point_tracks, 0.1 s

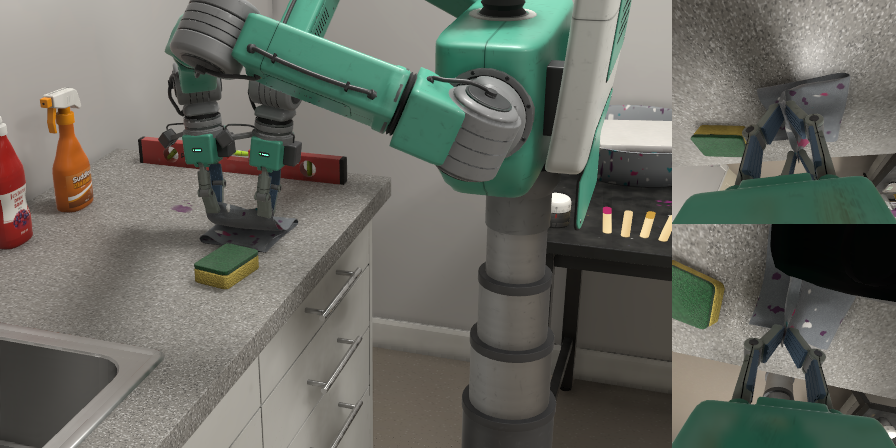R -117 -25 1770, -11 92 37, 29 -33 90, 4. L -208 -31 1795, 10 95 31, 30 -33 90, 3. Base. Camera 1628, -2 -92 -39
0: (271.5, 141.1, 1.725)
1: (263.2, 210.7, 1.759)
2: (268.1, 206.3, 1.780)
10: (204.1, 136.9, 1.757)
11: (216.4, 202.6, 1.805)
12: (210.9, 206.9, 1.784)
base: (0.000, 0.000, 0.000)

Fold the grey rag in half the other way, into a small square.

0: (272.0, 141.1, 1.726)
1: (263.8, 210.7, 1.760)
2: (268.6, 206.2, 1.781)
10: (204.4, 136.3, 1.759)
11: (216.3, 202.2, 1.806)
12: (211.5, 206.0, 1.787)
